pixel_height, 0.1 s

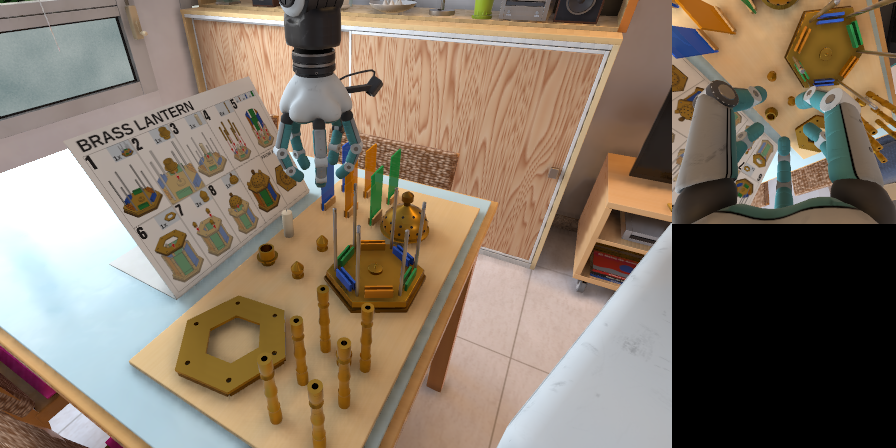R -32 283 558, 0 100 0, -49 0 -87, 60, tips 0 -45 147, 34 -11 147, 20 28 147, -20 28 147, -34 -11 147. Camera 488, -1 58 82, 100 1 0

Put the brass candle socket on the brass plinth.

R305170201500494500488t500511499i494502499m497496499r503496499l506502499
